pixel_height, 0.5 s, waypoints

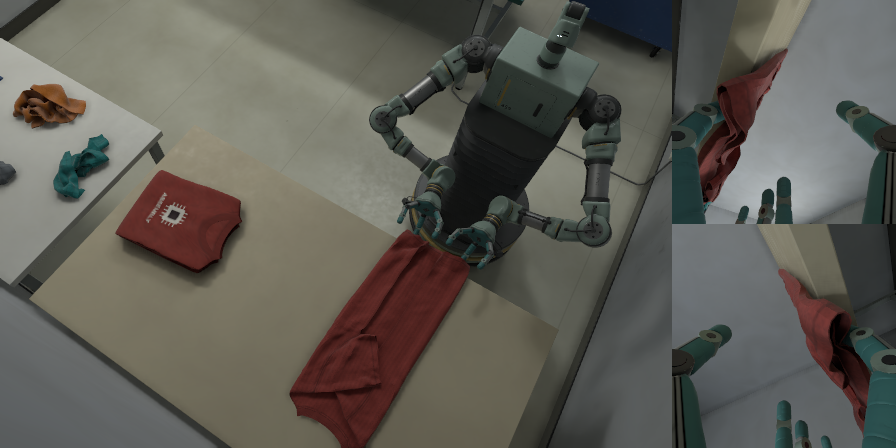R 290 1446 690, -44 0 -90, 78 50 -38, 119, tips 0 -67 147, 58 34 147, -58 34 147. L 433 1446 601, -67 0 -74, 65 -50 -58, 119, tips 0 67 147, 58 -34 146, -59 -34 147. Base. Camera 1506, 2 90 44, 100 -2 0

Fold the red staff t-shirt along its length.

R415232054500500500485t500506500i491495500m508495500 L461258053499500499480t500494500i492504500m506504500 B500500500
